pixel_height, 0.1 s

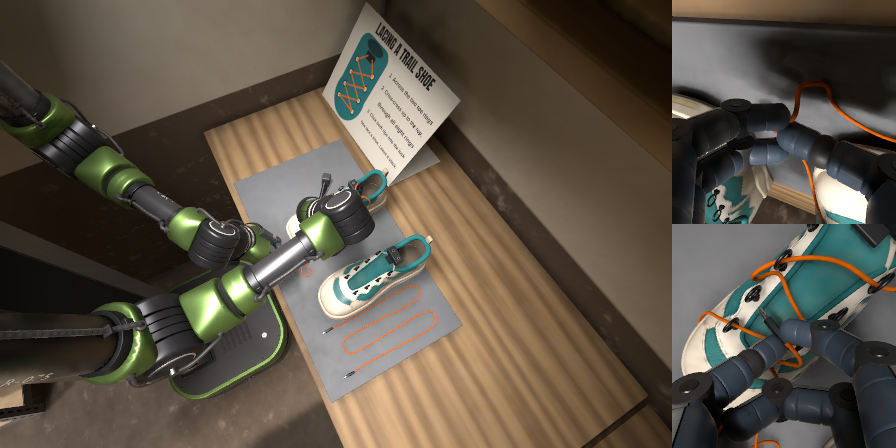R -24 691 336, 10 91 41, 98 -3 -17, 0, tips 0 -7 144, 12 6 145, -12 -21 97. L -118 757 233, 55 82 -17, -21 33 92, 0, tips 0 5 130, 12 -5 132, -12 -3 131. Base. Camera 800, 0 91 41, 100 0 0

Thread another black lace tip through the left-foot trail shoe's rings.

R325214109t500505497i500491496m500499500 L276254054500500500500t500496498i500504498m500502499 B500500500
